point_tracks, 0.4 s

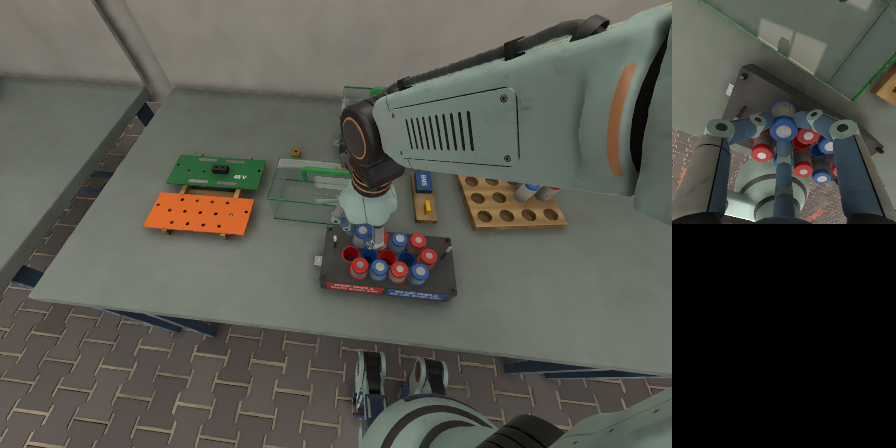R 54 14 533, 0 51 86, 99 9 -6, 26, tips 0 -21 146, 18 10 146, -18 10 146. Base. Camera 1417, 0 -51 -86
0: (368.1, 193.6, 0.430)
1: (350.4, 228.8, 0.535)
2: (373.4, 231.0, 0.532)
3: (0.000, -0.021, 0.146)
4: (0.018, 0.010, 0.146)
5: (-0.018, 0.010, 0.146)
base: (0.000, 0.000, 0.000)

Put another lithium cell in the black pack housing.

0: (367.4, 197.5, 0.438)
1: (353.6, 231.7, 0.542)
2: (369.2, 233.2, 0.540)
3: (0.000, -0.008, 0.139)
4: (0.000, 0.000, 0.137)
5: (-0.001, 0.000, 0.137)
